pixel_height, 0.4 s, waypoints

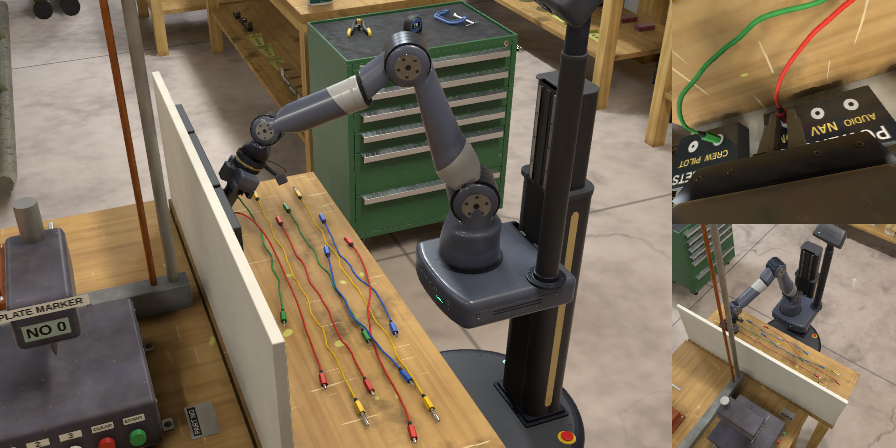R -291 976 1625, -54 82 -20, 33 -1 -94, 11. Base. Camera 1051, -2 53 85, 100 3 0

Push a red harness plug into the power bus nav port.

R215211076500500500489 B500500500
